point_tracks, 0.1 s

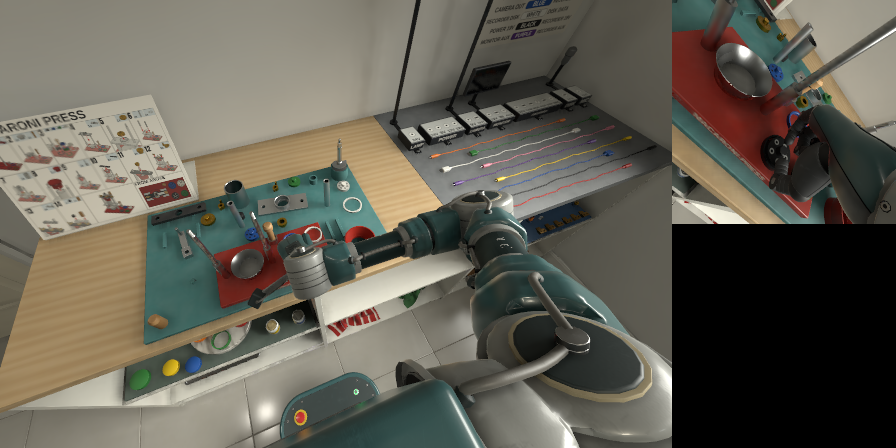R -96 102 661, 10 45 89, -52 -73 43, 10, tips 17 29 105, 18 64 106, 7 44 72, -10 41 64, -21 39 58. Base. Camera 639, 0 -57 -83
0: (284.5, 245.5, 0.555)
1: (300.0, 268.2, 0.655)
2: (294.5, 258.7, 0.668)
3: (0.017, 0.029, 0.105)
4: (0.018, 0.064, 0.106)
5: (0.007, 0.044, 0.072)
6: (-0.010, 0.041, 0.064)
7: (-0.021, 0.039, 0.058)
base: (0.000, 0.000, 0.000)

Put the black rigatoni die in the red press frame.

0: (284.9, 237.9, 0.546)
1: (300.0, 261.0, 0.648)
2: (295.5, 253.4, 0.658)
3: (0.018, 0.033, 0.105)
4: (0.018, 0.061, 0.105)
5: (0.007, 0.043, 0.070)
6: (-0.010, 0.041, 0.061)
7: (-0.020, 0.040, 0.056)
